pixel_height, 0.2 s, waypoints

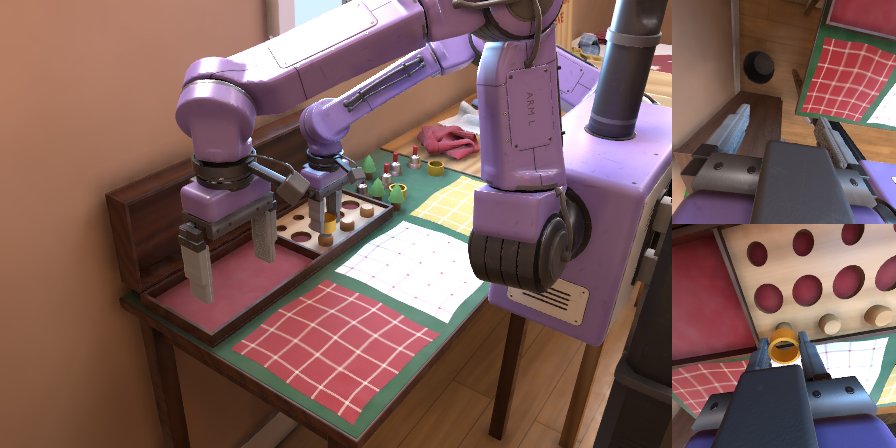R -18 622 1067, 0 100 0, 61 0 79, 41. L -120 425 611, 0 100 0, 61 0 79, 94. Base. Camera 692, 0 51 86, 100 0 0

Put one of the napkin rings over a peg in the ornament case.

R325223063500500500496 L234269268 B500500500
